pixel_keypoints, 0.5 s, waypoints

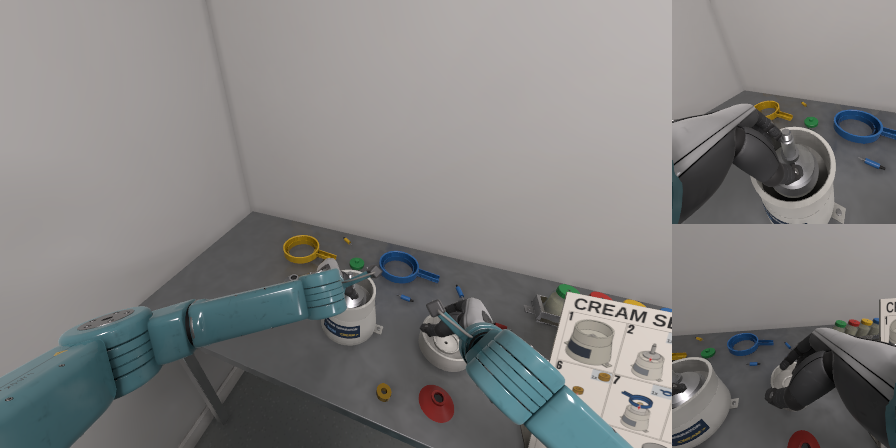R 188 182 508, -38 37 85, 78 -35 51, 22, tips 15 21 124, 15 72 125, 6 44 75. L 29 148 635, 45 54 71, 48 53 -70, 22, tips 15 -21 124, 15 -73 126, 6 -43 73. Base. Head 6 35. Camera 616, 0 -82 -57

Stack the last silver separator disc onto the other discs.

R653633503590652498605631504t500500500i500500500m500500500 L471543469504589468494568477t500502500i500497500m500500502 B500500500 E501500
